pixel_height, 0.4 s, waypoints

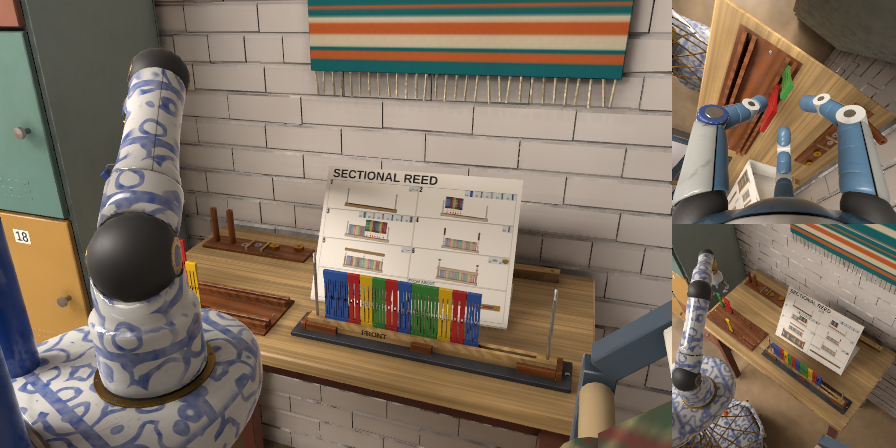R -422 503 1220, -1 100 -1, 38 1 93, 42, tips 0 -29 147, 25 14 147, -25 14 146. Base. Camera 664, -1 39 92, 100 3 0

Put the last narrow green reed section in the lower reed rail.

R152223151501500500499t500499500i500500500m501501500 B500500500
